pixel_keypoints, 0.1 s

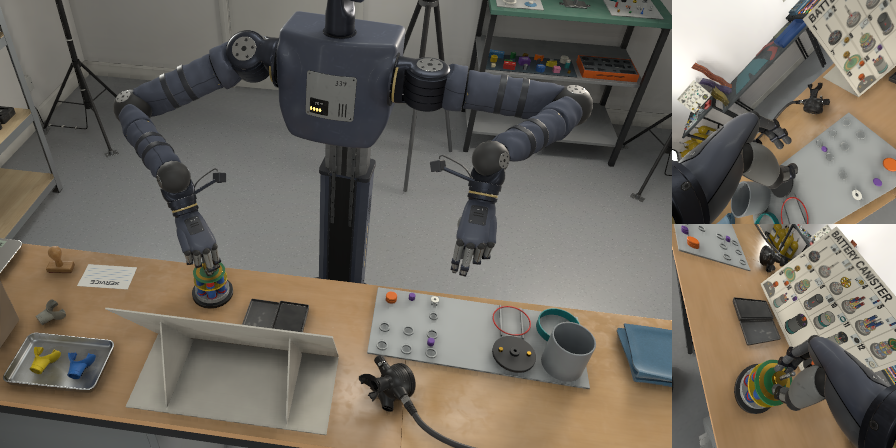R -302 95 1408, -3 75 67, 53 58 -62, 17, tips 15 30 124, 24 61 126, 6 62 125, -10 40 62, -21 40 56. L 263 78 1254, -3 75 66, 27 -63 73, 31, tips 15 -24 125, 24 -70 126, 6 -70 125, -10 -40 66, -21 -39 59. Base. Camera 1112, 3 -75 -66

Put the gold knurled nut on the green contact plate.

R366502500372553498372564502t502514496i498490497m500494497r500500497l500500498 L633489500624543498622564502m500500500r500499500l500500500 B500500500
